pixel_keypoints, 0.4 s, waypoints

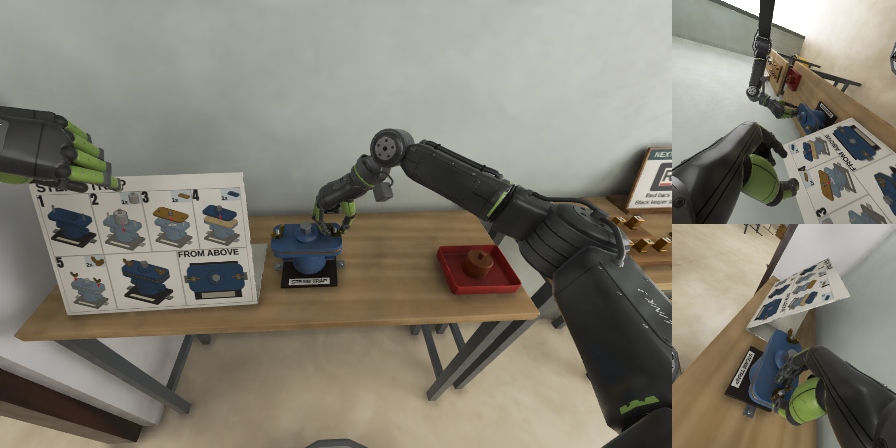R -3 11 602, 0 74 68, -100 -5 6, 18, tips 14 31 124, 24 63 125, 6 64 126, -9 40 66, -21 39 60. L -337 -54 368, -3 19 98, -100 3 -3, 20, tips 15 -22 125, 15 -71 125, 7 -44 74, -10 -40 66, -22 -39 59. Base. Head -2 43. Camera 559, 0 -73 -68

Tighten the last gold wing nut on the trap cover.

R496440503500509493493502511t502501500i500500500m500498500r500500500l499500500 L153379503247442503273441502t500500499i500500500m500500500r500500500l500500500 B500500500 E500500
